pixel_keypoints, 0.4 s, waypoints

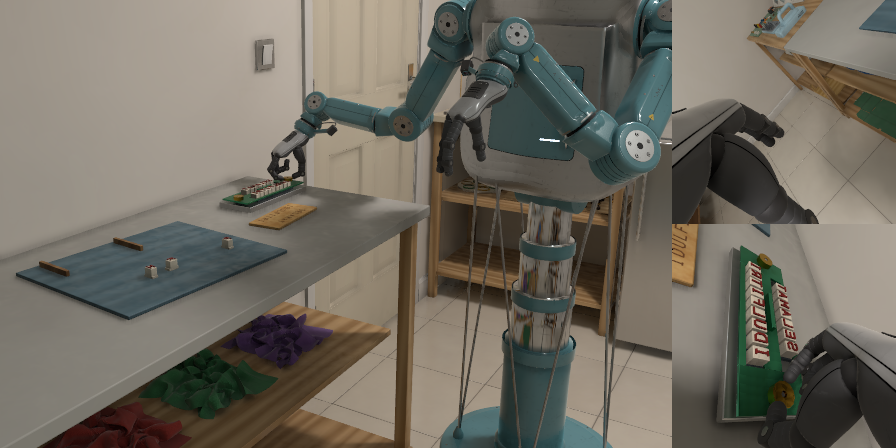R -133 -118 2104, 1 95 31, -91 13 -38, 13, tips 17 27 107, 18 66 108, 6 44 66. L 219 -109 1319, 0 95 31, 67 -23 71, 96, tips 15 12 123, 21 -106 124, 4 -106 125. Base. Camera 1406, 0 -95 -31

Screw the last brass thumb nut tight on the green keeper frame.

R450369500455433501447435499t500501500i500500500m500500500 L629300500643396500606413500 B500500500
